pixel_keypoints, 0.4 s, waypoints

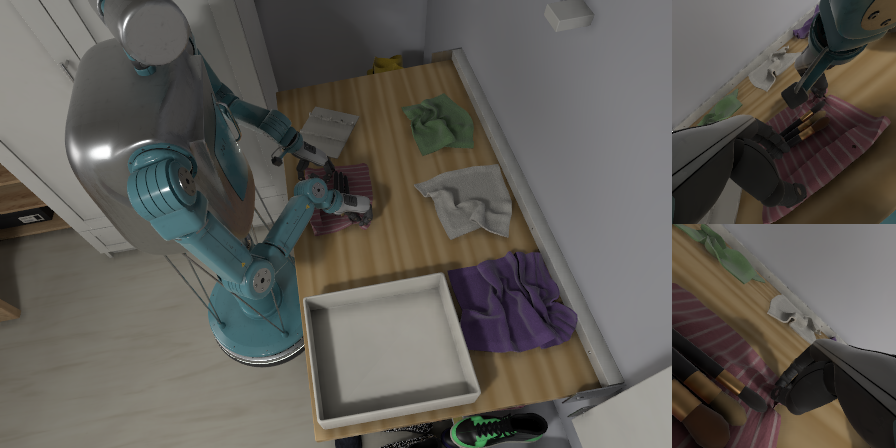R 74 -13 1337, 20 51 84, 98 -16 -13, 0, tips 16 42 123, 17 54 124, 3 44 124. L -65 -134 1374, -4 63 77, -99 6 -9, 50, tips 15 -14 124, 21 -79 125, 4 -79 126. Base. Camera 1915, -11 -54 -84

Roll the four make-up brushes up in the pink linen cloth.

R517459501521494501527492501t503526487i503482492m502492495 L489372508481419510501417506t500500500i500500500m500501500 B500499500
